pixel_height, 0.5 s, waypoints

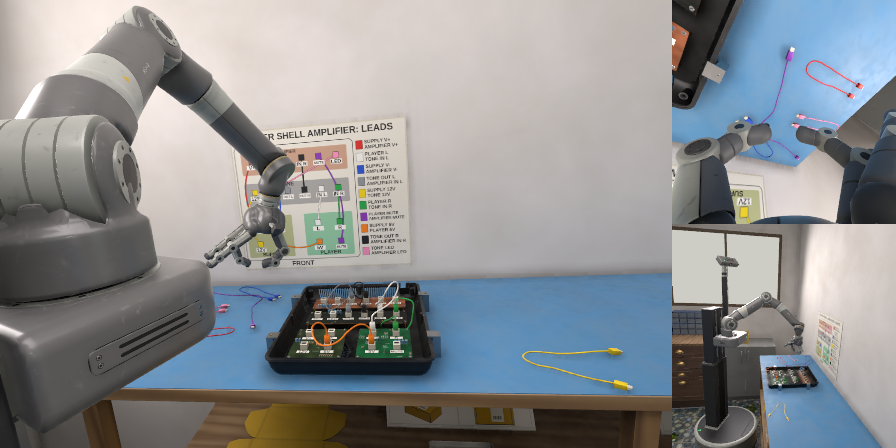R -246 291 981, -31 95 4, -86 -26 -44, 29, tips 0 -28 158, 30 125 157, 0 25 160, -30 123 159. Base. Camera 437, -2 19 98, 100 8 0

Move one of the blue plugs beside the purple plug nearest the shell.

R264271104487574490501t500499500i500500500m500500500r500502498 B500500500
